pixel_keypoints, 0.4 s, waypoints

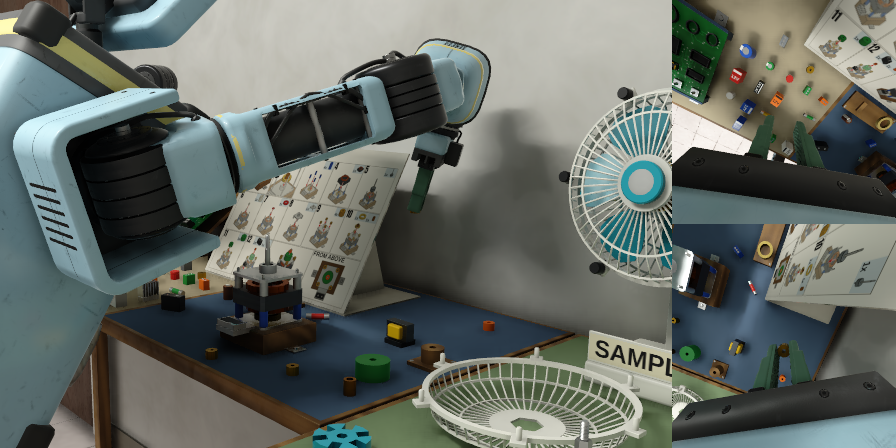R 132 -34 1279, -26 94 23, 24 -17 96, 15. L -341 -54 1478, -2 99 17, 88 10 -47, 29. Base. Camera 371, 1 -99 -17

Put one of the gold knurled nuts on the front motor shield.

R588345504572454493565452480 L319361500 B500500500
